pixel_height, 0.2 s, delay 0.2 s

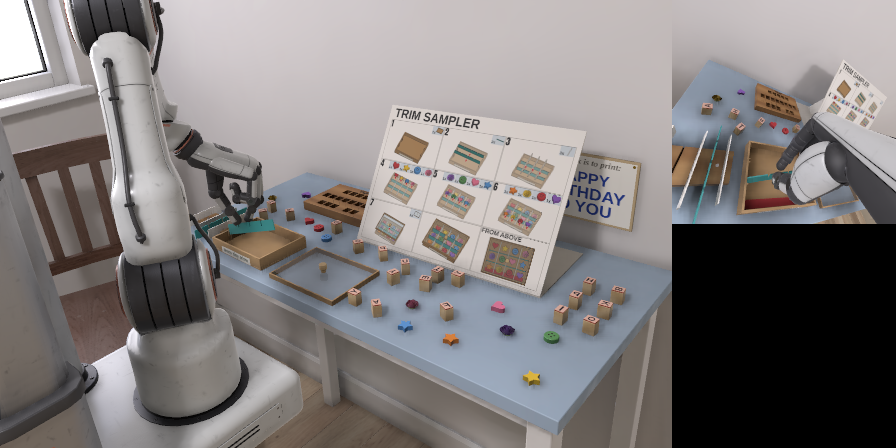R -250 549 1221, 2 100 2, 95 -3 32, 0, tips 22 53 176, 23 79 178, 9 62 96, -14 58 85, -31 57 77. Base. Camera 623, -4 43 90, 100 8 0

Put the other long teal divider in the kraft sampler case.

R230208074498562501500t500500501i500501500m499500510r500499508l501498507 B500500500
